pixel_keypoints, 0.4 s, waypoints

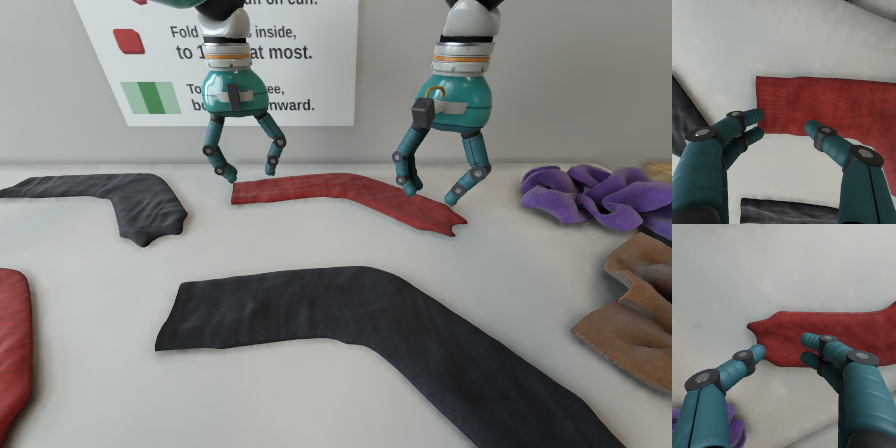R 138 -50 389, 0 82 57, -77 -36 52, 38, tips 0 -29 145, 12 26 146, -12 26 146. L -144 -93 453, 0 82 58, 97 -14 20, 45, tips 0 32 146, 12 -30 147, -12 -30 147. Base. Head 0 35. Camera 1056, 0 -81 -58

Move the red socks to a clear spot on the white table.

R608338541611474532570453538t500498501i500505501m500505501 L403323536437429532396436530t500500500i500500500m500500500
